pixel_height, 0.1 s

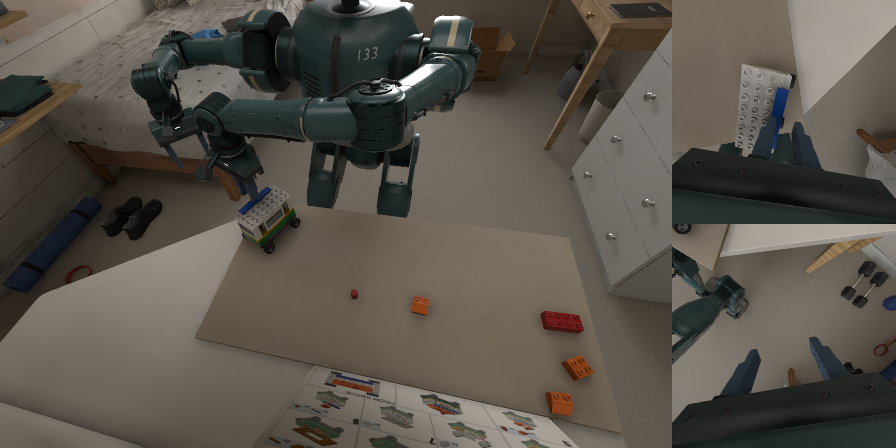R -430 522 655, 0 100 0, -85 0 -53, 69. L -246 515 503, -1 100 0, -80 0 60, 24. Base. Camera 653, -6 79 61, 100 7 0

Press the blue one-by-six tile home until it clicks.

R192156131 L247192133 B500500500
